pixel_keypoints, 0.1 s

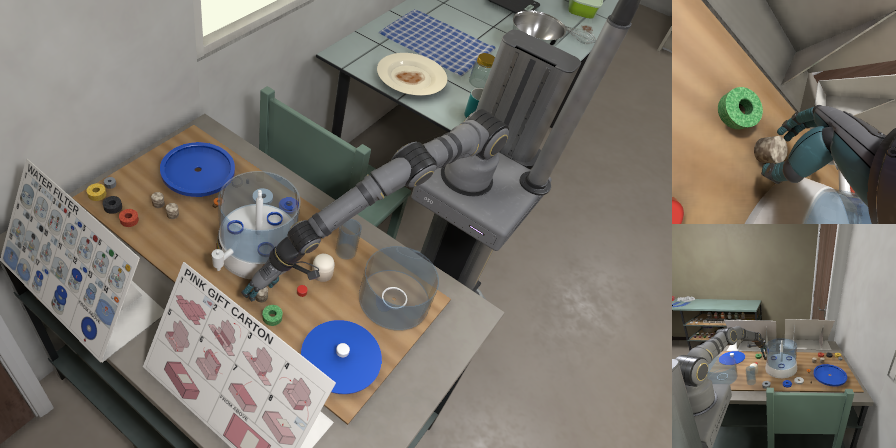R -190 170 1522, -20 45 87, -81 43 -40, 45, tips 12 11 104, 20 68 106, 6 68 105. Base. Camera 1317, 11 -65 -75

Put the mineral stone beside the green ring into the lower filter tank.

R429571500435590499415605501t501503500i500497500m500497500 B500500500
